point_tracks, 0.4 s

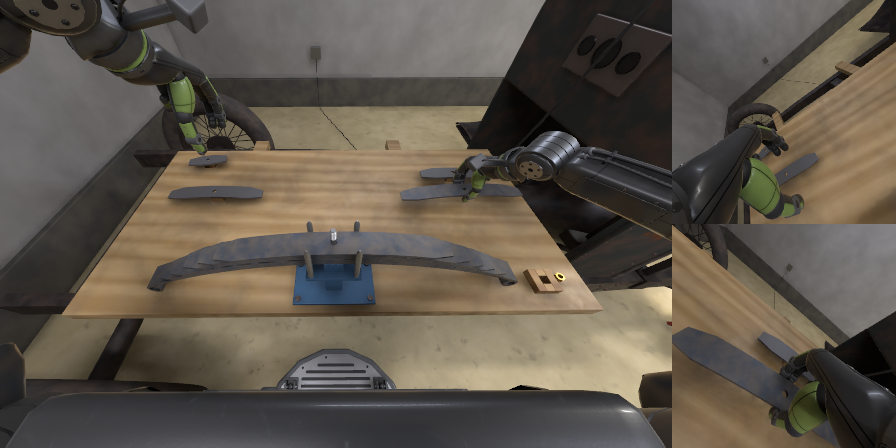R 344 -91 609, -1 57 82, -4 -82 57, 33, tips 15 22 124, 24 71 126, 7 69 125, -10 42 56, -22 41 51. L -220 -157 387, 0 62 79, 2 79 -62, 64, tips 15 -7 124, 24 -86 125, 6 -86 125, -10 -40 66, -22 -39 60. Base. Head 0 52. Camera 466, 0 -61 -79
0: (486.3, 153.1, 0.511)
1: (465.1, 197.0, 0.594)
2: (458.0, 182.7, 0.624)
3: (0.015, 0.022, 0.124)
4: (0.024, 0.071, 0.126)
5: (0.007, 0.069, 0.125)
6: (-0.010, 0.042, 0.056)
7: (-0.022, 0.041, 0.051)
10: (166.2, 45.5, 0.292)
11: (198.9, 145.9, 0.360)
12: (215.3, 119.5, 0.413)
13: (0.015, -0.007, 0.124)
14: (0.024, -0.086, 0.125)
15: (0.006, -0.086, 0.125)
16: (-0.010, -0.040, 0.066)
17: (-0.022, -0.039, 0.060)
base: (0.000, 0.000, 0.000)
head: (-0.004, 0.908)

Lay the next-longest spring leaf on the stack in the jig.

0: (486.9, 151.7, 0.508)
1: (464.5, 194.0, 0.596)
2: (459.3, 183.6, 0.618)
3: (0.016, 0.033, 0.122)
4: (0.023, 0.064, 0.124)
5: (0.006, 0.065, 0.124)
6: (-0.011, 0.044, 0.055)
7: (-0.022, 0.042, 0.051)
10: (124.4, 21.5, 0.315)
11: (162.7, 120.0, 0.384)
12: (182.4, 97.8, 0.436)
15: (0.006, -0.087, 0.125)
17: (-0.021, -0.039, 0.060)
